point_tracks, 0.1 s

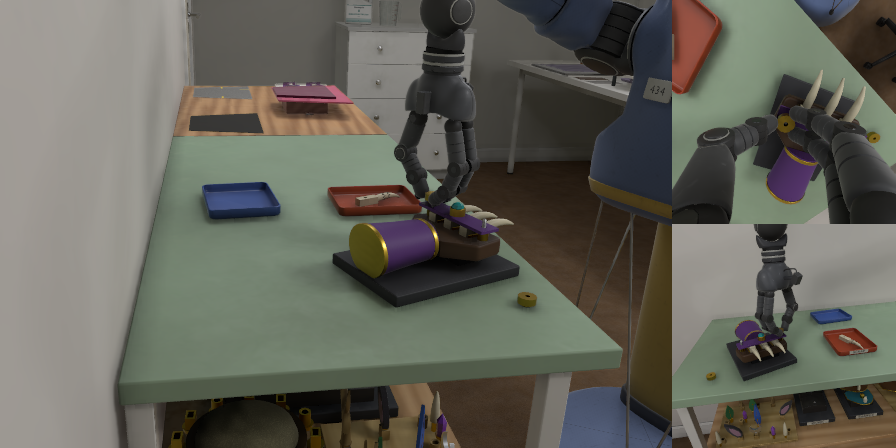R 149 -55 1042, -3 94 35, 73 26 -63, 14, tips 0 -20 176, 15 16 178, -15 17 178. Camera 1225, 3 -94 -34
0: (438.0, 110.1, 1.000)
1: (422.6, 185.1, 1.053)
2: (440.5, 190.0, 1.032)
3: (0.000, -0.020, 0.176)
4: (0.015, 0.016, 0.178)
5: (-0.015, 0.017, 0.178)

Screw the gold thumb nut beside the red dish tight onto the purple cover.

0: (438.7, 110.4, 1.001)
1: (429.1, 185.9, 1.051)
2: (435.6, 189.6, 1.034)
3: (0.000, -0.010, 0.173)
4: (0.015, 0.010, 0.175)
5: (-0.015, 0.011, 0.176)
